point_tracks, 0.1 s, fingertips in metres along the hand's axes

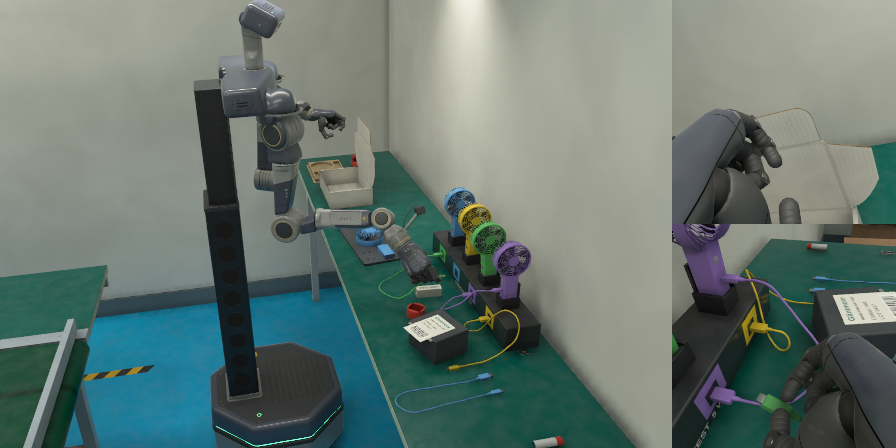R 299 161 1867, 63 66 42, 15 42 -89, 1, tips 19 35 107, 18 58 108, 6 45 62, -10 44 56, -22 42 51. L 5 -348 2471, 49 82 31, -77 57 -29, 17, tips 17 -25 106, 17 -70 108, 6 -44 74, -10 -41 66, -21 -39 60. Base. Camera 1051, -4 -90 -43
0: (413.2, 251.6, 1.817)
1: (435.7, 275.8, 1.877)
2: (437.8, 279.4, 1.857)
3 thumb: (0.019, 0.035, 0.107)
4 index: (0.018, 0.058, 0.108)
5 middle: (0.006, 0.045, 0.062)
6 ring: (-0.010, 0.044, 0.056)
7 little: (-0.022, 0.042, 0.051)
10: (321.1, 106.8, 2.435)
11: (332.8, 136.2, 2.466)
12: (340.0, 131.1, 2.477)
13 thumb: (0.017, -0.025, 0.106)
14 index: (0.017, -0.070, 0.108)
15 middle: (0.006, -0.044, 0.074)
16 ring: (-0.010, -0.041, 0.066)
17 little: (-0.021, -0.039, 0.060)
base: (0.000, 0.000, 0.000)

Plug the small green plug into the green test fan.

0: (402.9, 253.0, 1.832)
1: (425.4, 278.1, 1.888)
2: (426.9, 281.6, 1.870)
3 thumb: (0.020, 0.042, 0.103)
4 index: (0.019, 0.053, 0.105)
5 middle: (0.006, 0.045, 0.063)
10: (321.1, 106.8, 2.435)
11: (332.8, 136.2, 2.466)
12: (340.1, 131.2, 2.477)
16 ring: (-0.010, -0.040, 0.066)
